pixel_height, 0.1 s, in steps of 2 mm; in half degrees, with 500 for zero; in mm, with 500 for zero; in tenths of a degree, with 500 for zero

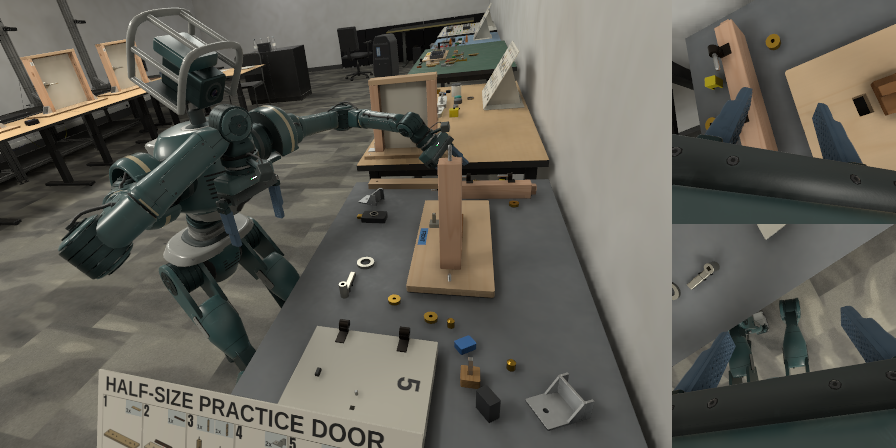R -210 363 705, 0 100 0, -60 0 -80, 110. L 315 505 1185, 66 72 -21, -65 40 -65, 64. Base. Camera 1378, -7 48 88, 99 14 0

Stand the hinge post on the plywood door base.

R258224507 L466168430482477510500 B500500500
